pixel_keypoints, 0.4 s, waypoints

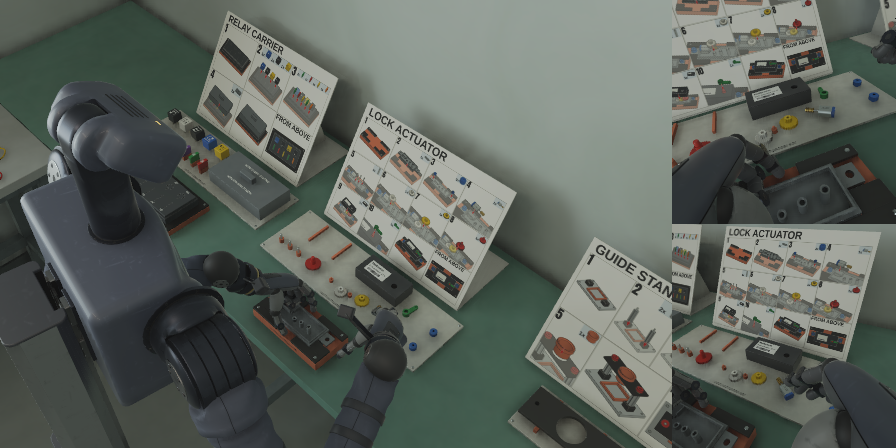R 48 213 1514, -46 29 84, 61 -58 53, 96, tips 15 -12 123, 21 106 124, 4 106 125, -13 107 122, -28 104 102. L -80 201 1654, 33 84 44, -72 52 -46, 47, tips 15 -3 125, 15 -88 125, 6 -43 70, -10 -41 61, -22 -40 55. Camera 1388, -1 -68 -73

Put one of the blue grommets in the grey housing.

R555644500 L441558487450639488471615487t500499500i500501500m500500504r500501505l500500505
